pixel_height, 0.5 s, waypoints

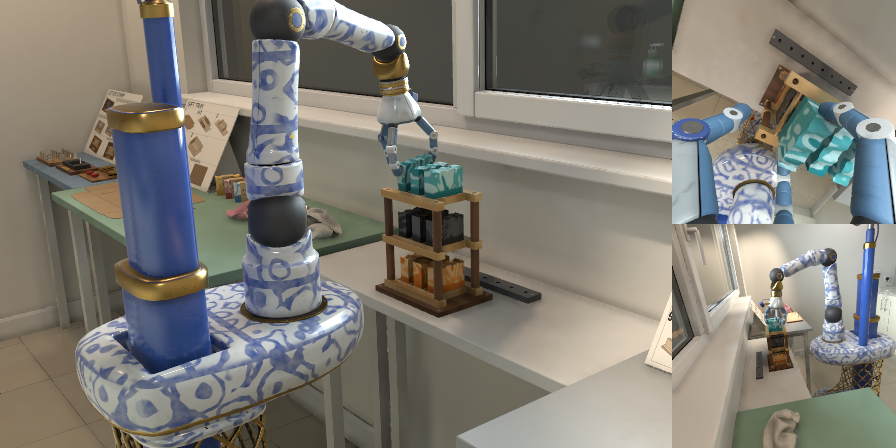R 130 344 1668, 12 99 5, 56 -2 -83, 86, tips 0 -50 146, 45 25 146, -45 25 147. Base. Camera 627, -1 27 96, 100 5 0

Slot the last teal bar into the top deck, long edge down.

R407163278493500510485t500500500i483497499m518498498 B500500500
